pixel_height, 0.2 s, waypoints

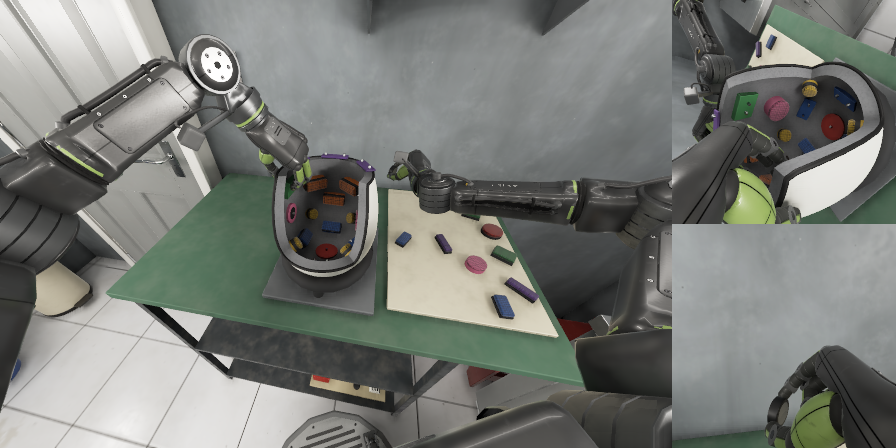R 170 326 586, -41 60 69, 54 -45 71, 15, tips 14 26 124, 15 67 125, 6 45 63, -10 43 56, -22 42 51. L -104 258 416, -12 91 40, -95 -23 23, 26, tips 9 -20 124, 22 -61 125, 7 -61 125, -10 -43 56, -22 -41 51. Base. Camera 506, 0 68 73, 100 0 0

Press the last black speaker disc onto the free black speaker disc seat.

R400180133494500503486t501509498i501491498m500500499r500500500l501499501 L288181246500501500485t510445471i497528486m498523486r500501500l501501501 B500500500
